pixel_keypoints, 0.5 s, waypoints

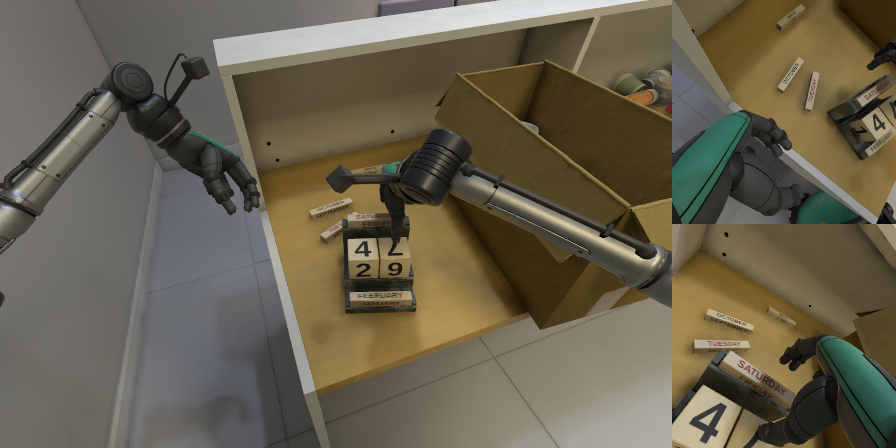R 97 -16 558, 5 63 77, -3 -77 63, 75, tips 15 1 125, 24 92 125, 6 91 125, -10 41 66, -22 40 58. L -159 -33 538, 44 90 0, -30 15 -94, 42, tips 15 -18 124, 24 -75 125, 6 -75 125, -10 -40 66, -21 -39 60. Base. Head 16 31. Camera 481, -6 -73 -68

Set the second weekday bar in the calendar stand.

R563386465560507466552441475t500500500i500500500m500500500r500500500l500500501 L373372500394472505414466496t500500500i500500500m500500500r500500499l500500499 B500500500
